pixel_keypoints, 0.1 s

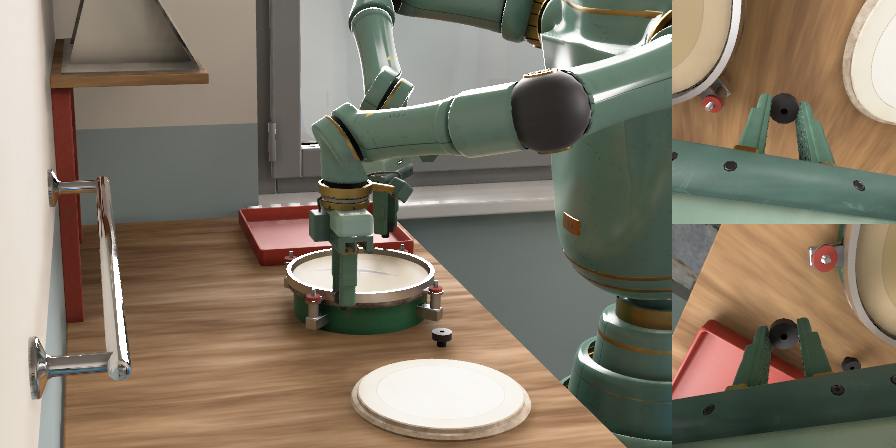R 81 0 1808, 0 96 28, -46 25 -85, 27. L 11 91 1477, -1 96 27, 25 27 -93, 25. Base. Camera 583, 0 -96 -28

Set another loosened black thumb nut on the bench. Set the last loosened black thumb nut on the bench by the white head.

R548414506556517501538523511 L509502502505638504511622501 B500500500
